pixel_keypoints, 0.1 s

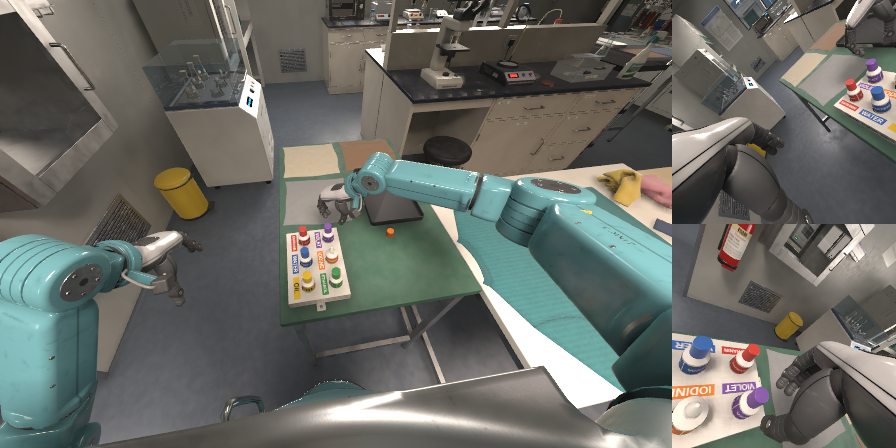R -8 -20 662, 0 64 77, -82 -44 37, 37, tips 15 21 124, 21 73 125, 4 74 126. L -298 96 451, 0 64 77, 14 76 -64, 96, tips 15 12 123, 21 -106 124, 4 -106 125. Base. Head -8 50. Camera 1427, 0 -64 -77

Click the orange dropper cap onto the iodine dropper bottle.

R510439507518493503500479508t500500500i500500500m500500500 L315515500 E499500
